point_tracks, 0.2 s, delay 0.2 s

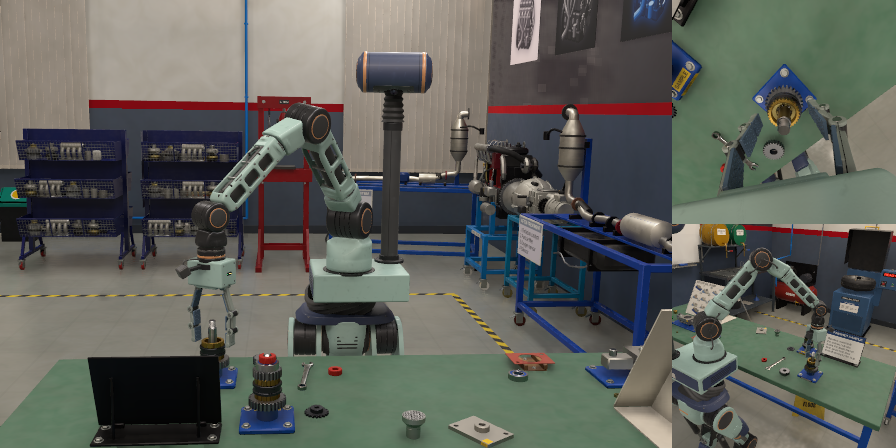R -286 259 1620, -1 99 16, -91 -7 42, 81. Base. Camera 628, 2 -99 -16
0: (211.0, 284.2, 1.602)
1: (230.3, 337.6, 1.599)
2: (194.2, 331.6, 1.641)
base: (0.000, 0.000, 0.000)

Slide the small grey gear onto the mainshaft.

0: (210.8, 269.3, 1.596)
1: (230.4, 322.7, 1.595)
2: (193.8, 317.2, 1.635)
